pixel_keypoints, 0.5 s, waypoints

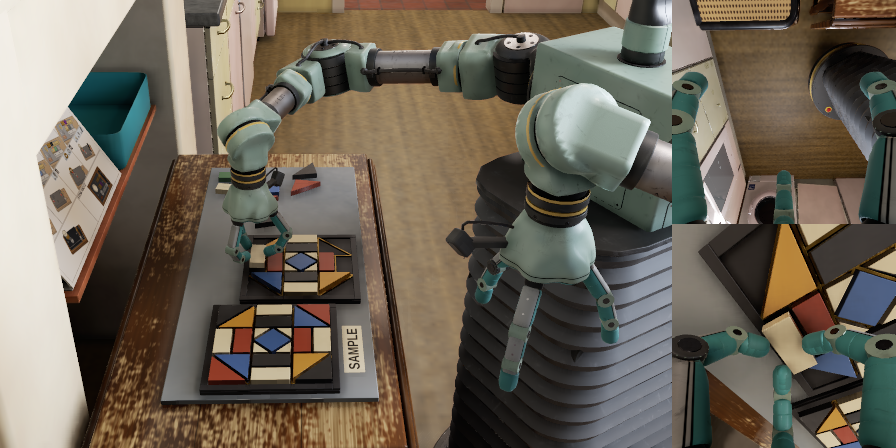R -149 56 1456, 0 85 52, 52 45 -73, 30, tips 0 -23 132, 23 13 133, -18 8 131. L 212 116 866, -1 85 52, -51 -45 73, 142, tips 0 82 147, 71 -41 147, -71 -41 147. Base. Camera 1600, 1 -85 -52

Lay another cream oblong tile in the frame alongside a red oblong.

R413464503413543499421557506t500500500i496498498m502502500 L711519500646602500751726500 B500500500
